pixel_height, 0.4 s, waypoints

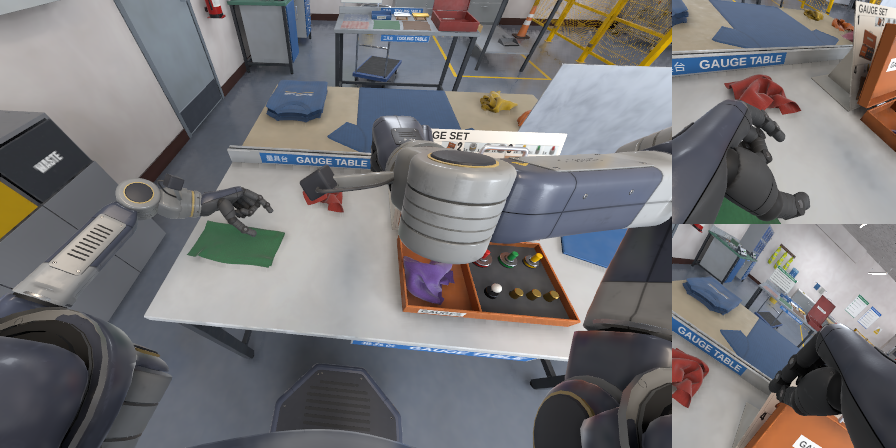R 71 252 319, 0 87 49, 1 -49 87, 0, tips 8 44 124, 21 46 124, 6 44 74, -10 40 66, -21 39 59. L -189 457 368, 72 65 -27, -35 0 -94, 42, tips 15 -8 124, 15 -86 125, 7 -44 74, -10 -40 66, -21 -39 59. Base. Head 5 52. Camera 606, 0 79 61, 100 0 0

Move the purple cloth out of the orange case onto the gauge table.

R377165354500500500583t502446500i505557501m500554551r500500500l500500499 L259219149500501501501t500501500i500500500m500500500r500500500l501500499 B499501500 E501498
